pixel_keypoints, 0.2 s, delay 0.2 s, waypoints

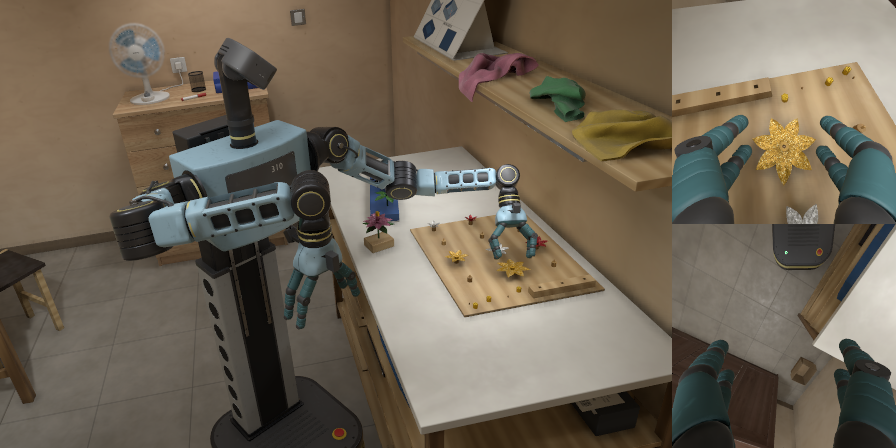R -25 144 1046, 8 87 48, 76 -37 53, 112, tips 19 -66 131, 19 66 131, -19 66 131, -19 -66 131. L 501 82 1581, 3 98 -21, -100 5 9, 74, tips 19 45 131, 19 -45 131, -19 -45 131, -19 45 131. Base. Camera 956, -8 -87 -48

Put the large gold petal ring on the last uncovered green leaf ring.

R480532500 L671487505657549505694547505t500500500i500500500m500500500r500501500 B500500500
